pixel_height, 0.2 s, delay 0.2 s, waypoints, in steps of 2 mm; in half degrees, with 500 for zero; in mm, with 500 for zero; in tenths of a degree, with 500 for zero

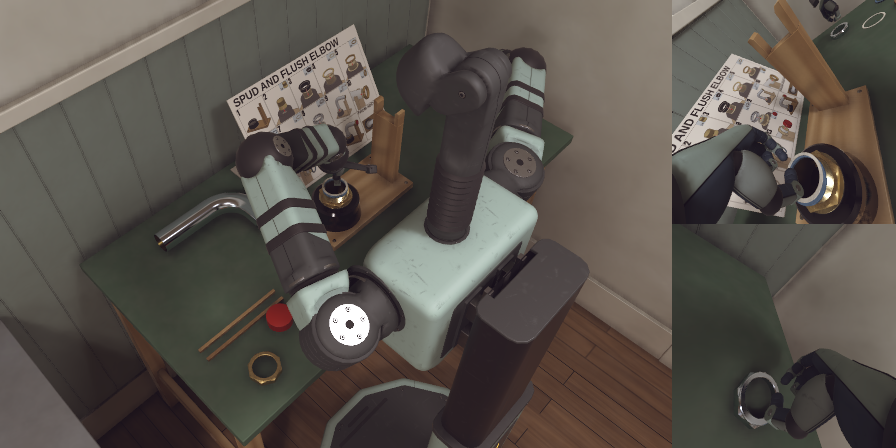R 395 1179 1366, 1 100 -1, 17 1 98, 6, tips 14 26 91, 15 53 92, 5 36 62, -8 34 55. L 0 1090 997, 2 100 0, 4 0 -100, 6, tips 14 -26 90, 15 -53 92, 5 -36 62, -8 -34 56. Base. Camera 2013, 0 79 62, 100 0 0

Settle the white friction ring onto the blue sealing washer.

R477099417501501499501t500499500i501500500m500500500r500500500 L335177461500493502501t500502501i500500500m500500500r500500500 B500500500
